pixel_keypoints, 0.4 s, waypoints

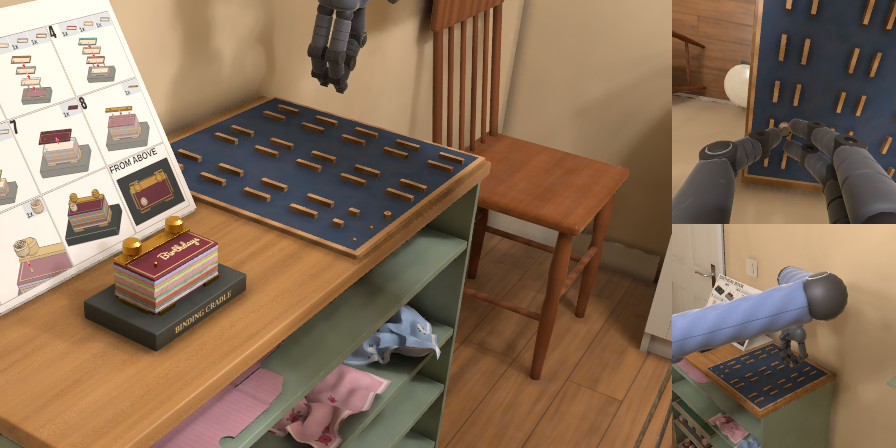R 3 -231 1396, -11 87 47, -44 38 -81, 6, tips 0 -15 176, 15 16 178, -15 11 177. Camera 1346, 7 -88 -46

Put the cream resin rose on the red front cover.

R538173440528292440529299441t500503499i500494498m500500500
